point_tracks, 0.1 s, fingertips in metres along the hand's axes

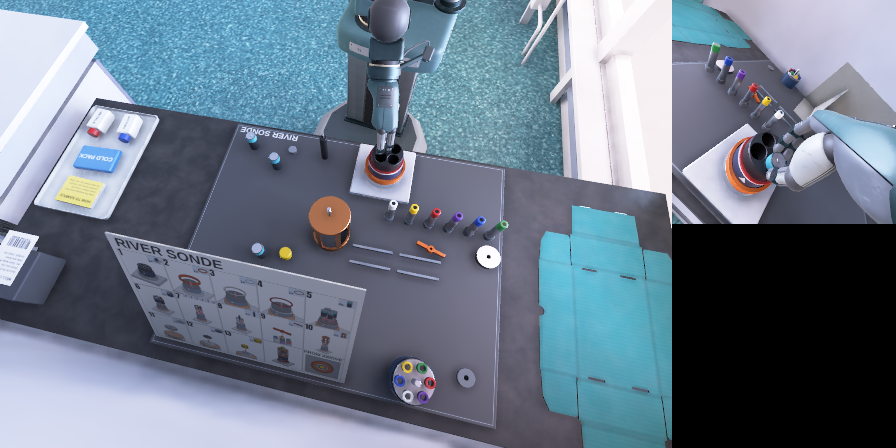R 109 -190 719, 4 38 92, -10 92 -37, 21, tips 15 27 125, 24 64 126, 6 63 125. Base. Camera 732, -2 -36 -93
0: (388.7, 101.6, 0.608)
1: (383.1, 132.9, 0.727)
2: (382.4, 147.7, 0.711)
3 thumb: (0.015, 0.027, 0.125)
4 index: (0.024, 0.064, 0.126)
5 middle: (0.006, 0.063, 0.125)
base: (0.000, 0.000, 0.000)

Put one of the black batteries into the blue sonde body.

0: (388.9, 99.8, 0.602)
1: (383.4, 129.2, 0.723)
2: (382.4, 149.0, 0.703)
3 thumb: (0.015, 0.018, 0.124)
4 index: (0.024, 0.074, 0.125)
5 middle: (0.006, 0.073, 0.124)
